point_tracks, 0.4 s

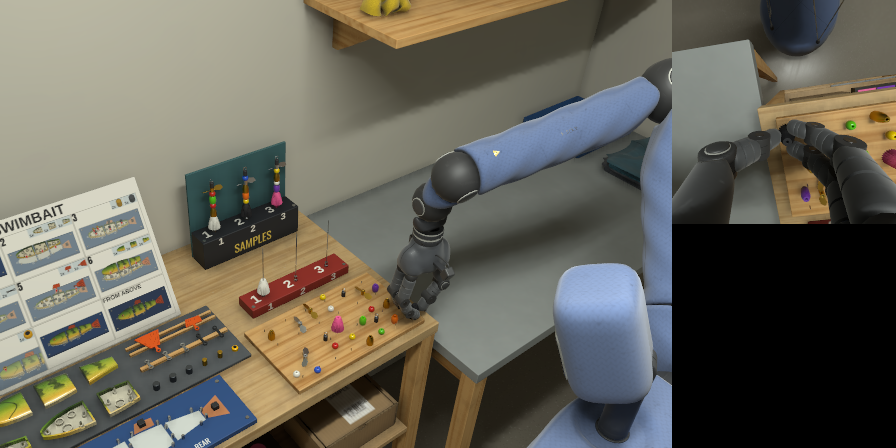R 170 170 1505, -5 80 59, -89 23 -39, 6, tips 0 -15 176, 15 13 177, -15 14 178. Base. Camera 1937, 5 -81 -59
0: (422.7, 259.6, 1.434)
1: (421.1, 302.3, 1.510)
2: (410.6, 305.7, 1.500)
3: (0.000, -0.015, 0.176)
4: (0.015, 0.013, 0.177)
5: (-0.015, 0.014, 0.178)
base: (0.000, 0.000, 0.000)

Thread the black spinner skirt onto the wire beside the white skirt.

0: (422.8, 255.6, 1.428)
1: (420.1, 299.0, 1.503)
2: (412.0, 301.7, 1.495)
3: (0.000, -0.011, 0.175)
4: (0.015, 0.012, 0.177)
5: (-0.015, 0.010, 0.177)
